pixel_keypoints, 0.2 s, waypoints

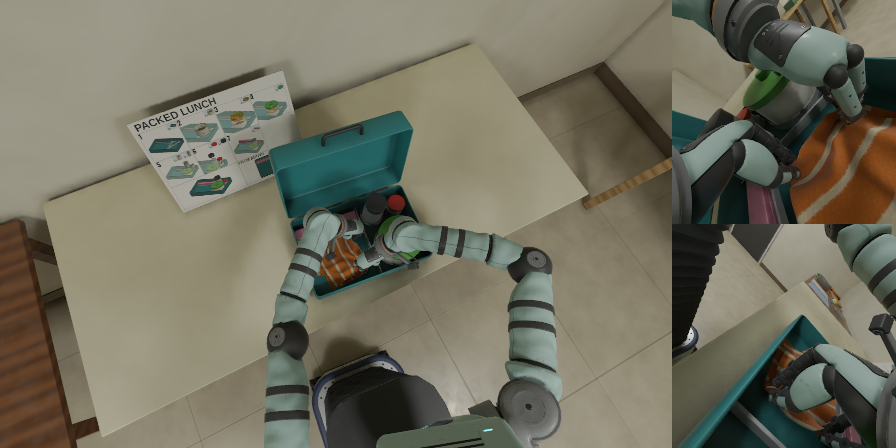R 83 124 1037, -4 32 95, -93 32 -15, 0, tips 12 30 105, 18 42 105, 3 42 105. L 48 37 1064, -5 32 95, -93 32 -16, 0, tips 13 -30 105, 18 -41 105, 3 -42 105. Base. Camera 1823, 5 -32 -95

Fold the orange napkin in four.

R532547499t501512496i499493497m500496498 L518499498511519499517516499t500486495i499508497m500503498 B500500500
